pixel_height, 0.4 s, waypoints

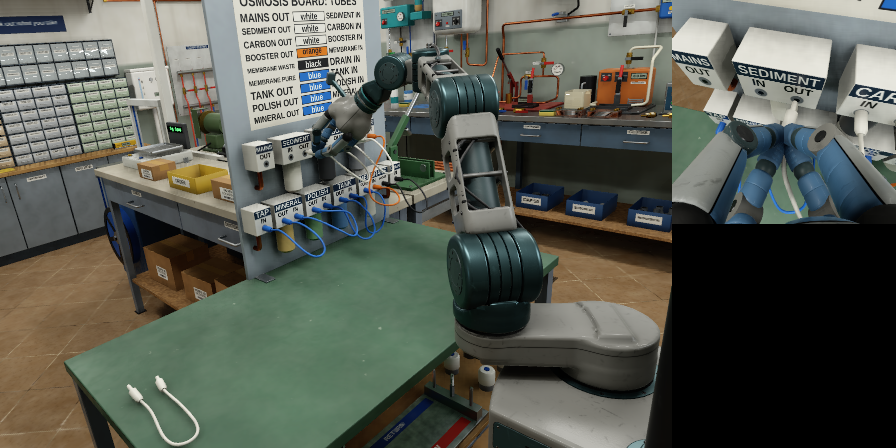R -53 224 1156, -66 64 40, 76 54 36, 3, tips 0 -9 159, 9 0 160, 0 12 159, -11 0 161. Base. Camera 538, -3 34 94, 100 8 0

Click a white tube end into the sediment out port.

R318150305500500500497t500515493i479500488m500482491r522500488 B500500500
